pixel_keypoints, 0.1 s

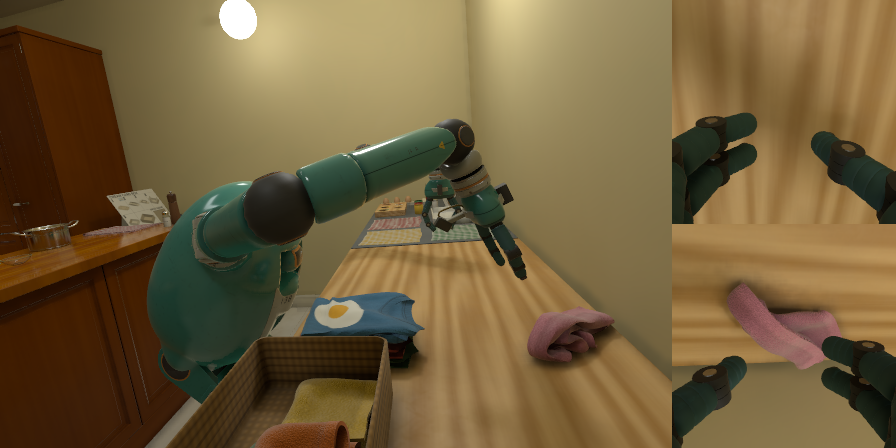R 302 66 623, 51 84 19, 10 -27 96, 50, tips 0 -34 145, 12 33 146, -12 33 146. L 334 4 1146, 12 98 18, 97 -7 -25, 36, tips 0 27 145, 12 -26 147, -12 -26 147. Base. Camera 1156, -12 -98 -18

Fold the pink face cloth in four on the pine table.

R651473524693569521672548528t500500500i500500500m500500500 L602444500611499501597501499t500500500i500500500m500499500 B500500500
